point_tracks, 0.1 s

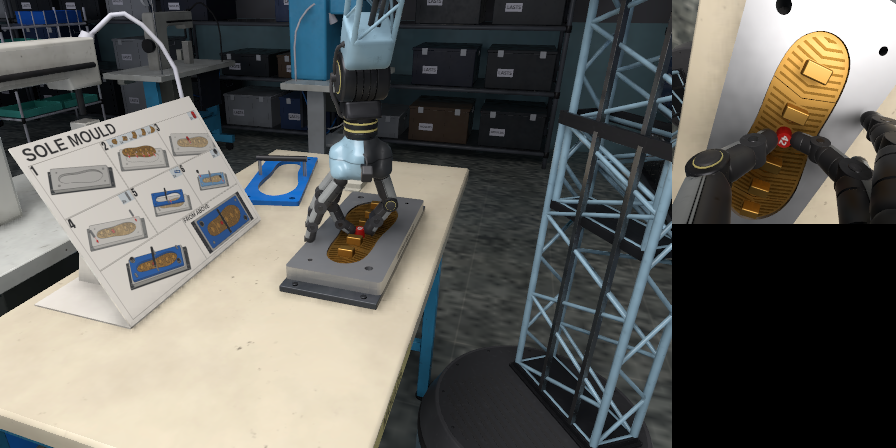R 46 2 952, 1 90 44, -100 2 -1, 13, tips 0 -19 175, 30 95 176, 0 17 177, -30 95 176. Camera 454, 0 -91 -42
0: (359.4, 164.3, 0.899)
1: (367.4, 223.6, 0.952)
2: (350.2, 224.0, 0.952)
3: (0.000, -0.019, 0.175)
4: (0.030, 0.095, 0.176)
5: (0.000, 0.017, 0.177)
6: (-0.030, 0.095, 0.176)

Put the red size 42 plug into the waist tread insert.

0: (359.1, 164.4, 0.899)
1: (364.0, 223.8, 0.952)
2: (353.6, 224.0, 0.952)
3: (0.000, -0.013, 0.173)
4: (0.030, 0.094, 0.176)
5: (0.000, 0.009, 0.174)
